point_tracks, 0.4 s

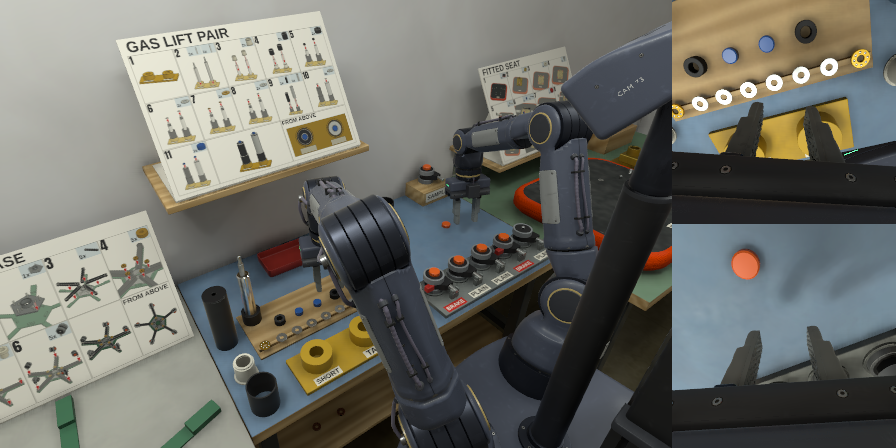R 368 -16 1215, 7 91 41, 99 -13 11, 42. L -14 130 936, 4 83 56, 98 -14 13, 38. Base. Camera 1507, -4 -82 -56
0: (466.8, 177.1, 1.166)
1: (454.1, 218.8, 1.211)
2: (474.9, 216.0, 1.218)
10: (325.9, 238.2, 0.868)
11: (341.7, 280.3, 0.940)
12: (315.7, 284.5, 0.932)
base: (0.000, 0.000, 0.000)

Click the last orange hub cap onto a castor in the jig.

0: (451.1, 179.2, 1.201)
1: (436.6, 216.4, 1.265)
2: (456.6, 213.8, 1.272)
10: (325.8, 238.2, 0.868)
11: (341.7, 280.3, 0.940)
12: (315.7, 284.5, 0.932)
